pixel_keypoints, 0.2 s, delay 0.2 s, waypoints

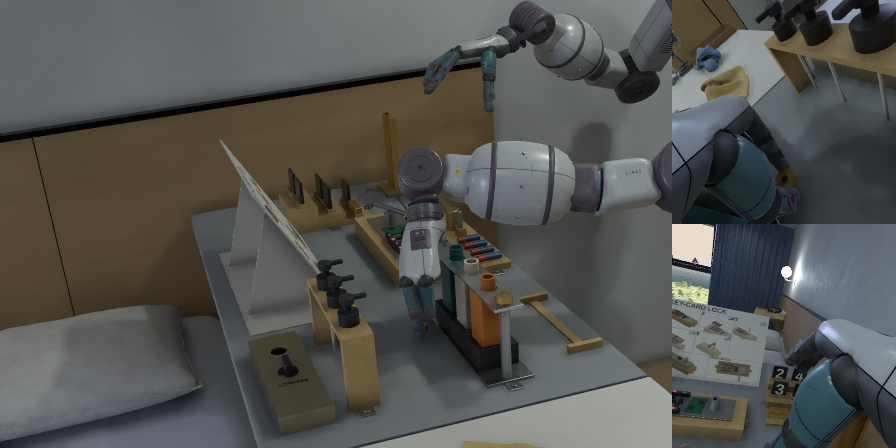R 285 -296 1983, -30 95 -4, -95 -30 -7, 119, tips 21 -14 152, 30 130 154, 6 130 154. L 143 166 1472, 10 93 36, 5 -36 93, 8, tips 22 -37 153, 23 -79 155, 9 -53 85. Camera 737, -10 -93 -36

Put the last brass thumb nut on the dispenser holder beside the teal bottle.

R637234500650321500594293500t500500500i500500500m500500500 L583454495588549492587557498t501492498i502508498m500500495
